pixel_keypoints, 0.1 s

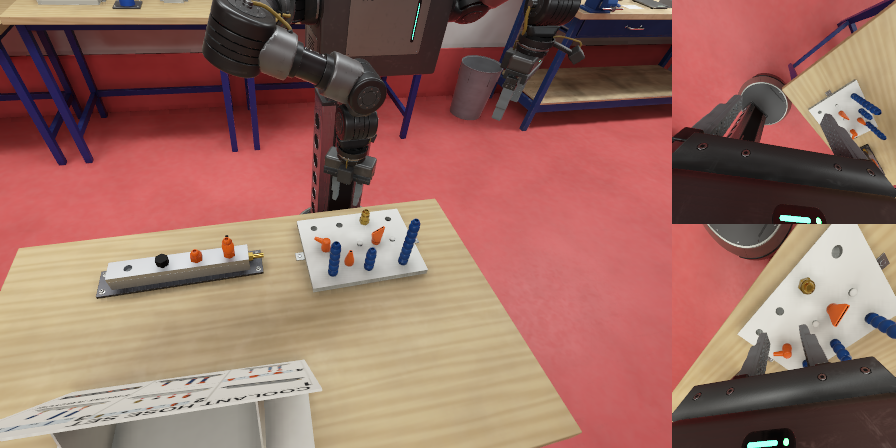R 24 -67 905, -8 69 72, 94 29 -17, 42. L 399 -279 854, -8 69 72, -60 54 -59, 110. Base. Camera 729, 8 -69 -72

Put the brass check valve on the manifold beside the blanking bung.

R532399526513455517538458530 L692242499 B500500500
